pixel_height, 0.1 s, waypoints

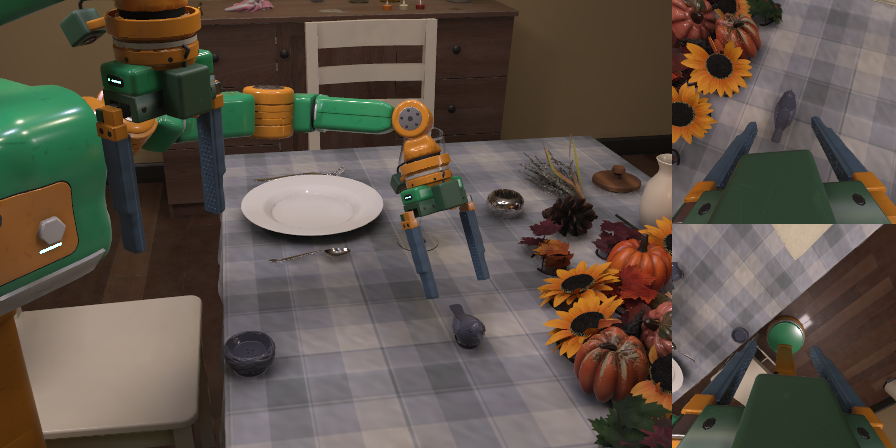R -137 261 527, 0 100 0, -59 0 -81, 80. L 167 494 802, 27 86 -43, -85 0 -53, 80. Camera 577, 0 45 89, 100 0 0

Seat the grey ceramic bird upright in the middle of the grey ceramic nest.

R175217315500500500500 L463308047500500501478
